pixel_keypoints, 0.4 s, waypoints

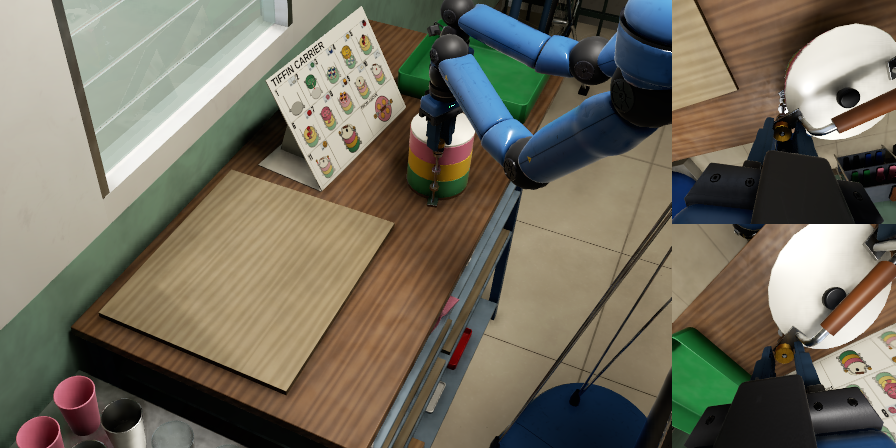R 268 -306 1924, 0 74 68, -80 40 -44, 30. L 231 -186 1796, 0 74 68, 81 -40 44, 30. Base. Camera 2122, 0 -73 -68

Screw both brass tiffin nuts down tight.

R615242500617304499603312501 L607307500609371498594380501 B500500500
